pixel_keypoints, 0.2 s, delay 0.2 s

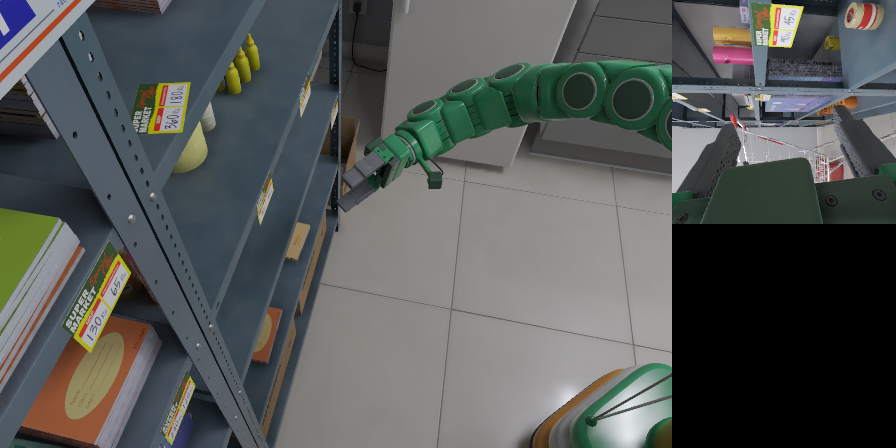R 22 -58 931, -76 59 -29, -8 36 93, 94. Camera 1634, 0 -59 -80

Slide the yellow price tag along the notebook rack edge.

R548435562510445548489485534
